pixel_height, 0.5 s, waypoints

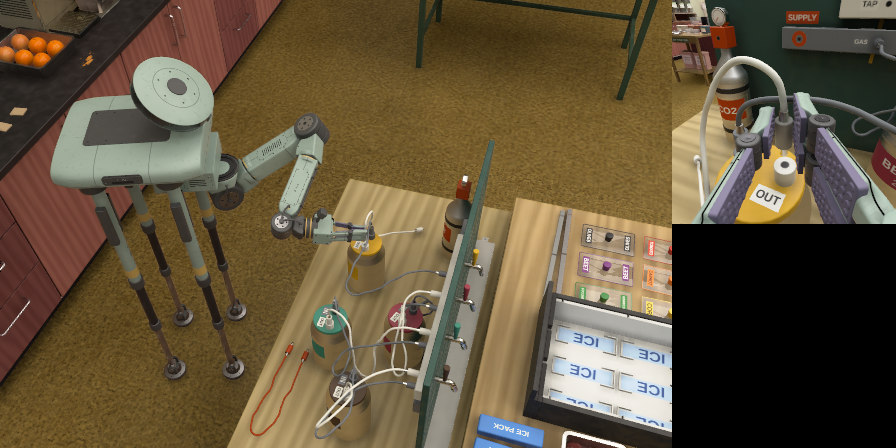R 15 1538 1338, 99 12 -2, -2 0 -100, 16. Base. Camera 1822, -3 75 67, 100 4 0

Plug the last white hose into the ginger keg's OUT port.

R360235266500500501484 B501500500
